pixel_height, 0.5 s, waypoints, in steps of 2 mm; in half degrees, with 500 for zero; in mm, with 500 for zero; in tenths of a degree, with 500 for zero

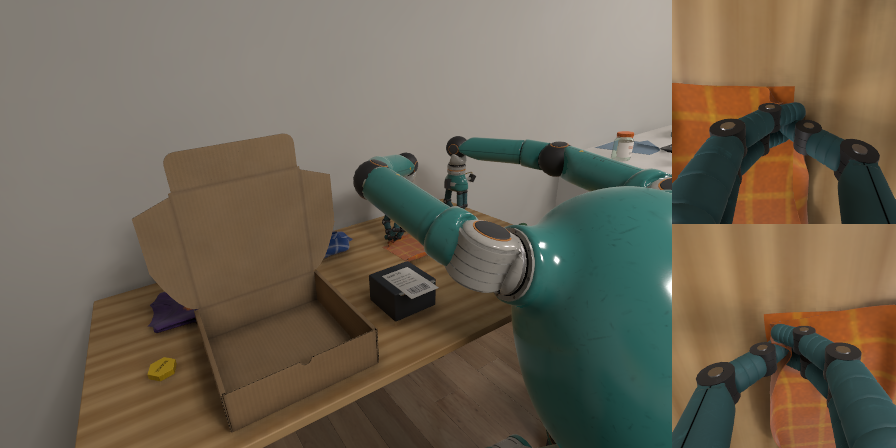R 373 529 1252, -1 100 -1, 48 0 -88, 0, tips 0 -3 145, 12 -2 146, -12 4 147. L 131 532 1107, -23 97 -12, -47 0 89, 0, tips 0 4 141, 12 8 141, -12 -1 145. Base. Camera 1362, -3 39 92, 100 9 0

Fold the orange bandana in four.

R453213415500500500500t500526482i500481488m500477487 L390237413500500500500t500482489i500509494m500519489
